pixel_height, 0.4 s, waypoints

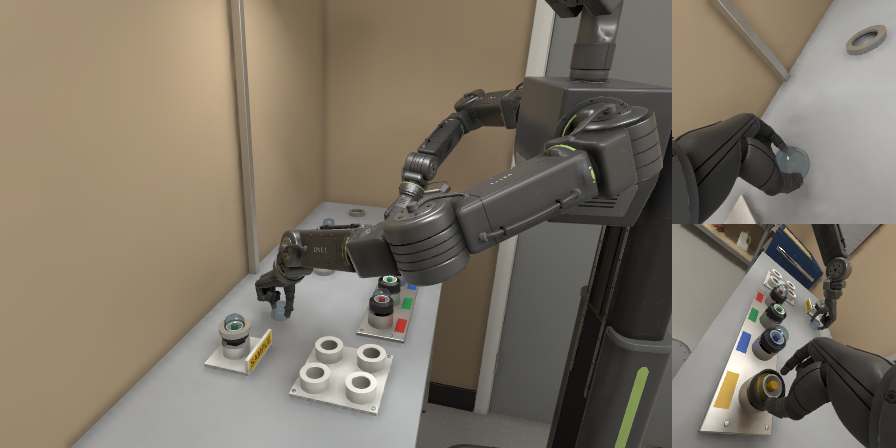R 173 468 1070, 0 100 0, -62 0 -78, 23, tips 13 15 105, 13 63 106, 6 38 53, -8 35 48, -18 35 44. L -115 521 832, 0 100 0, 70 0 -72, 20, tips 13 -16 104, 13 -60 105, 6 -36 60, -8 -34 53, -18 -33 49. Base. Camera 547, 0 37 93, 100 -1 0

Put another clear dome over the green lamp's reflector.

R382222106500514500508t500494500i500506500m500499508r500499507l501498505 L301286069500500500485t501483496i502515496m500500496r500500497l501500498 B500500500
